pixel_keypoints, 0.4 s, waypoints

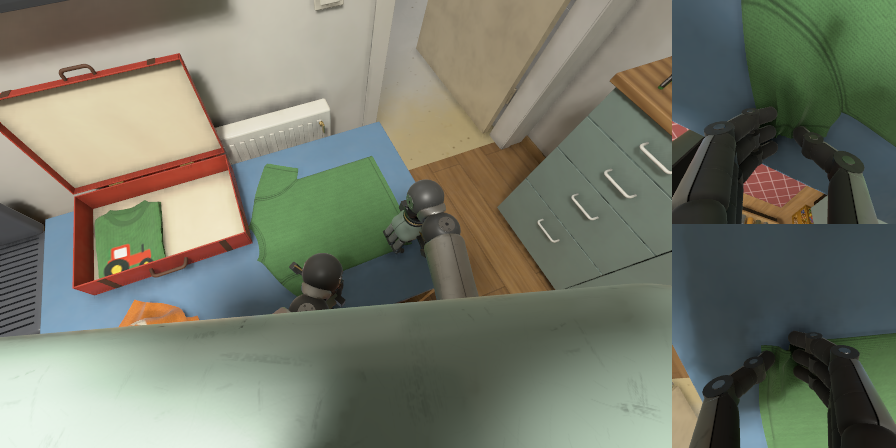R 189 47 847, 0 44 90, -93 32 -16, 20, tips 0 -20 145, 23 14 147, 0 18 146, -23 18 146. L -24 195 775, 0 44 90, 63 -70 34, 19, tips 0 20 145, 23 -17 146, 0 -17 146, -23 -14 147. Base. Head -5 64. Camera 800, 0 -44 -90

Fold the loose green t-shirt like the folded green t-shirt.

R574496501569522500560527502t500506500i500492500m500494500r500493500 L488595503492606500486617505t500492500i500507500m500506500r500508500 B500500500
